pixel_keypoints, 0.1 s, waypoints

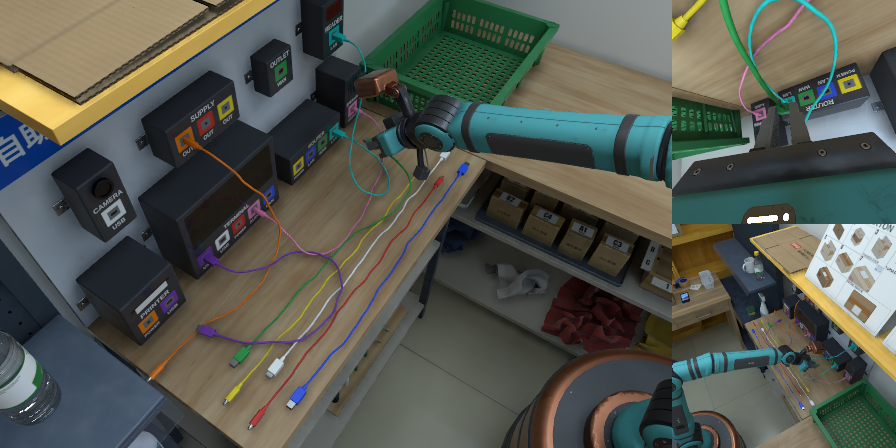R 88 -180 1175, -48 2 88, -76 49 -43, 16. Camera 906, 0 -63 -78

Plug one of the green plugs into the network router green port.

R566365513531373502526381507
